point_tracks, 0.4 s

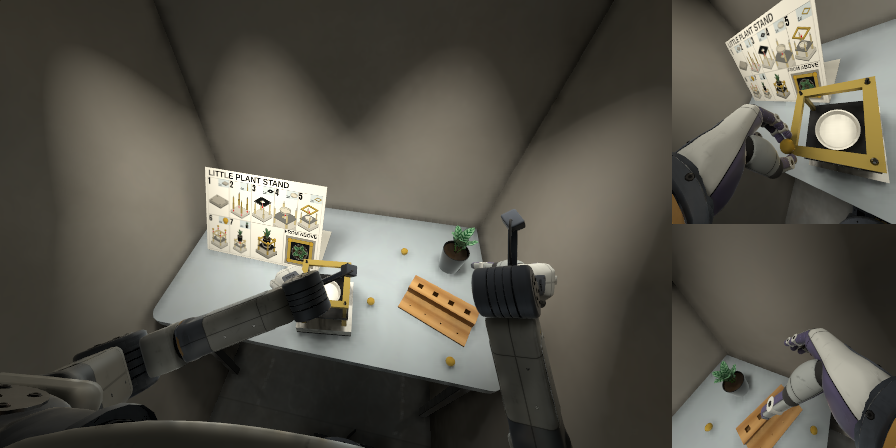R 351 91 570, 6 3 100, 100 8 -7, 96, tips 15 -12 123, 21 106 124, 4 106 125, -13 107 122, -28 104 102. L -91 180 693, 0 66 75, 50 65 -57, 25, tips 15 -26 124, 24 -66 126, 6 -67 125, -10 -40 66, -21 -39 59. Base. Camera 1648, 0 -66 -75
0: (546.3, 277.2, 0.450)
1: (476.6, 265.0, 0.574)
2: (535.0, 269.9, 0.566)
3: (0.015, -0.012, 0.123)
4: (0.021, 0.106, 0.124)
5: (0.004, 0.106, 0.125)
6: (-0.013, 0.107, 0.122)
7: (-0.028, 0.104, 0.102)
10: (293.2, 269.2, 0.603)
11: (302.4, 302.5, 0.680)
12: (294.7, 288.0, 0.706)
13: (0.015, -0.026, 0.124)
14: (0.024, -0.066, 0.126)
15: (0.006, -0.067, 0.125)
16: (-0.010, -0.040, 0.066)
17: (-0.021, -0.039, 0.059)
base: (0.000, 0.000, 0.000)

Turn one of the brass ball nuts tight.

0: (546.5, 277.3, 0.451)
1: (476.7, 265.0, 0.574)
2: (535.0, 269.7, 0.567)
10: (293.0, 268.9, 0.603)
11: (300.2, 298.5, 0.686)
12: (296.4, 291.3, 0.699)
13: (0.017, -0.049, 0.118)
14: (0.022, -0.053, 0.123)
15: (0.005, -0.055, 0.121)
16: (-0.010, -0.040, 0.064)
17: (-0.020, -0.039, 0.056)
